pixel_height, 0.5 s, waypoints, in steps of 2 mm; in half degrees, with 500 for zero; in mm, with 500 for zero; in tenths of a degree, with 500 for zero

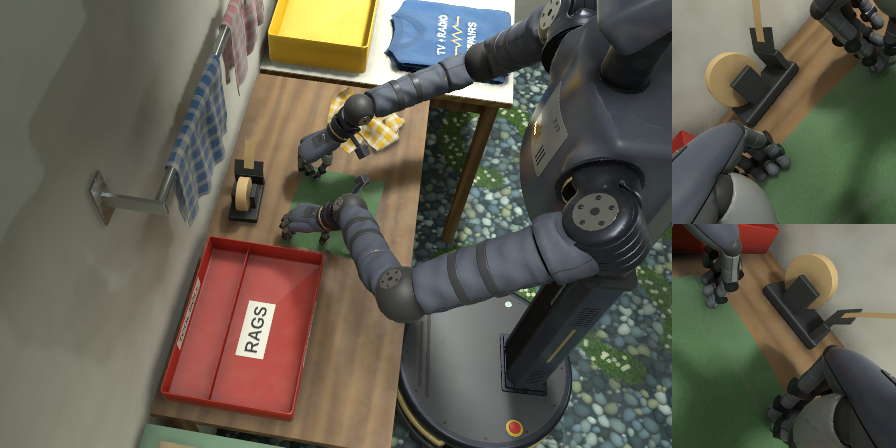R -9 1296 985, 0 100 0, -97 0 -26, 0, tips 13 40 124, 22 48 125, 4 50 124, -13 51 122, -28 53 109. L -23 1304 819, -2 100 1, 88 3 -47, 57, tips 15 -9 124, 21 -81 126, 4 -81 125, -13 -81 122, -27 -83 109. Base. Camera 2099, 3 84 54, 100 -3 0

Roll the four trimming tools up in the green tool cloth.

R314174401500500500500t501503499i500501500m500500500r500501500l500501500 L306233396500500501465t501482498i500510499m500506500r500506500l500506500 B500500500
